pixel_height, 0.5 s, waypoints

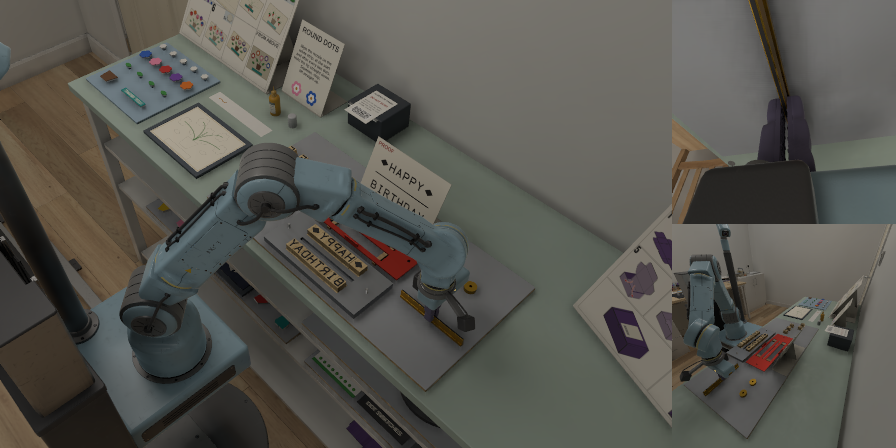R 186 1053 721, 1 100 0, 73 -1 68, 3. Camera 1087, 0 74 67, 100 0 0

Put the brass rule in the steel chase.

R429299072500500500497
